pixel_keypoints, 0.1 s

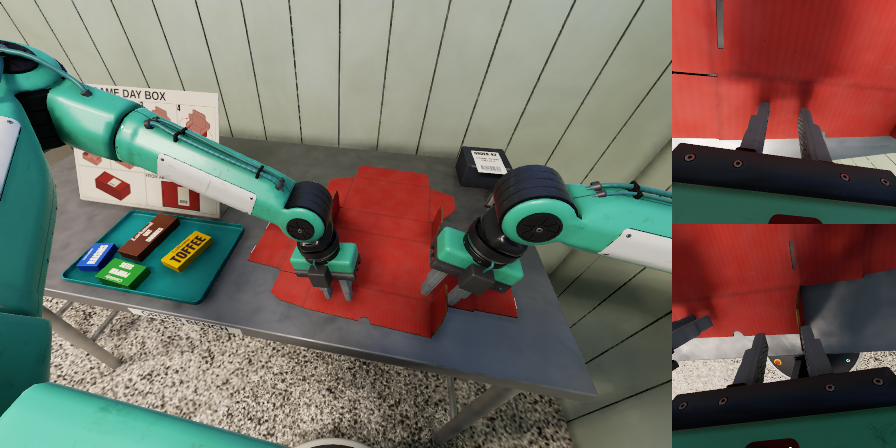R 175 114 471, -23 65 72, 94 34 -1, 37. L 4 135 553, 23 74 63, 94 0 -35, 31. Base. Head 12 44. Camera 500, 0 -72 -69

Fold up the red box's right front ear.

R626553563569597545593614554 L485541509513604506491601503 B500500501 E500500
